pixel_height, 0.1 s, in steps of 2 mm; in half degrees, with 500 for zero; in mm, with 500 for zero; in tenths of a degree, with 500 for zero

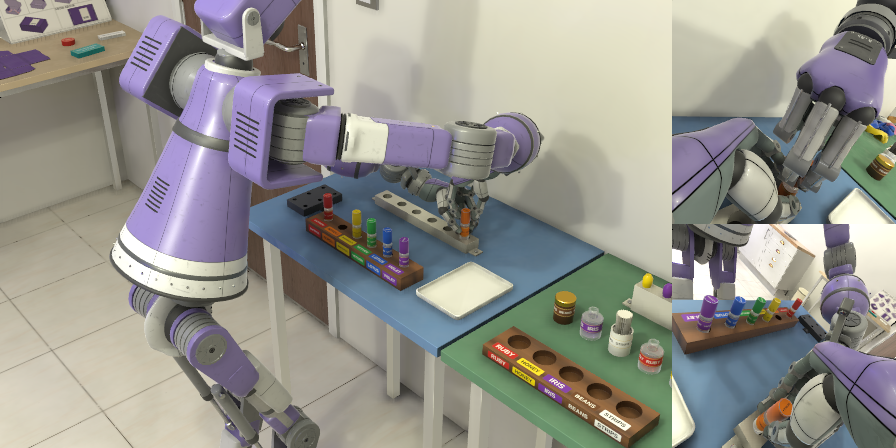R 256 959 1654, 0 100 0, -90 0 43, 22, tips 14 28 124, 24 65 125, 6 65 125, -10 40 66. L 255 998 1659, 24 53 -81, -96 0 -28, 15, tips 15 -29 124, 24 -59 125, 6 -59 125, -11 -43 55. Base. Camera 1868, -2 51 86, 100 3 0

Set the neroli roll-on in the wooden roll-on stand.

R466212454500500500491t501505500i500496500m500495500r500500500 L464226435500500500485t501494499i500503499m499505498r500501500 B500500500
